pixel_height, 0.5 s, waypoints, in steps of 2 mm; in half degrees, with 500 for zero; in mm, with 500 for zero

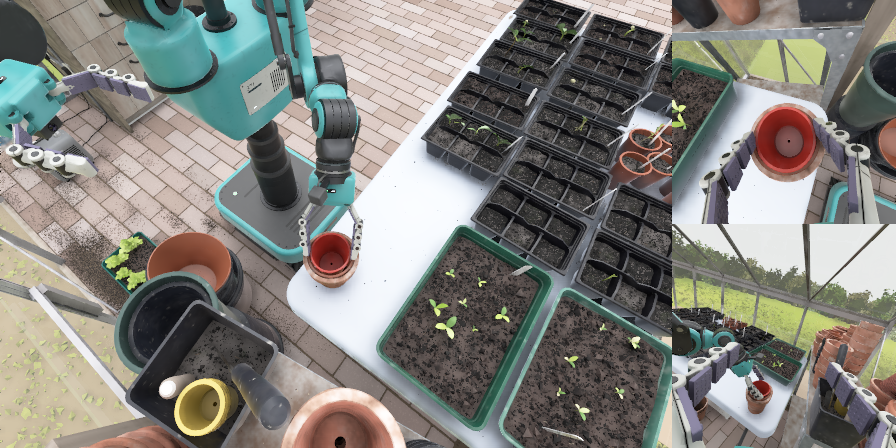R -264 279 284, 96 13 -23, -23 -3 -97, 116. L -26 600 261, -6 80 -60, -100 0 9, 84. Camera 1493, -2 88 47, 100 2 0

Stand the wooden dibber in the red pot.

R122129607500500501500 L329248448500500500518
